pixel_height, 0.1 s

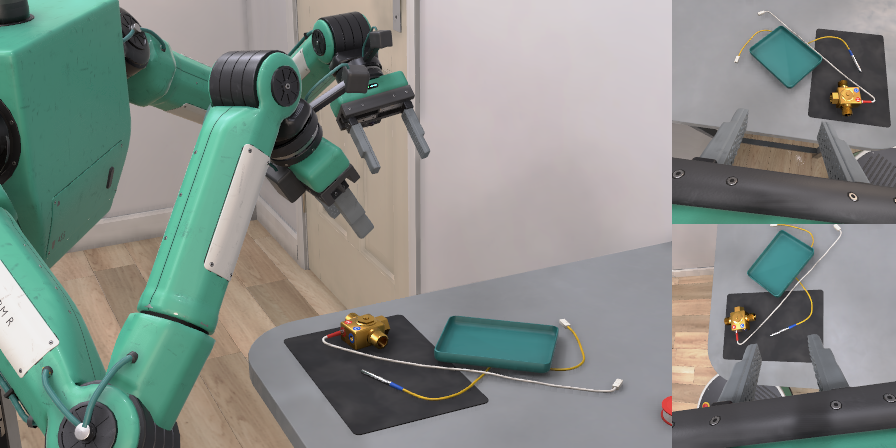R -2 469 1162, 42 83 37, 53 10 -84, 47. L 73 526 1524, 36 69 -62, -91 13 -39, 69. Camera 730, -1 38 92, 100 3 0

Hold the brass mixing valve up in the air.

R346207263501499508488 L392168191501498503491
